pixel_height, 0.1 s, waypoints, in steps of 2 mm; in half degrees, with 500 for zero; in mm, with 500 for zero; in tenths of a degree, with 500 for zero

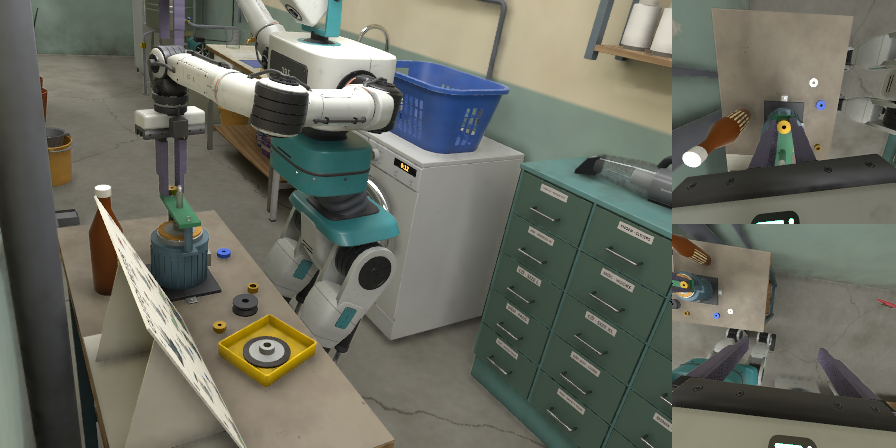R -389 226 1462, 0 100 0, -48 0 88, 128. L -295 472 1092, 0 100 0, 76 0 65, 23. Base. Camera 1432, 5 43 90, 99 -11 0

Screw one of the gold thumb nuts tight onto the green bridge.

R170037603 L171187480500555500477 B501500500
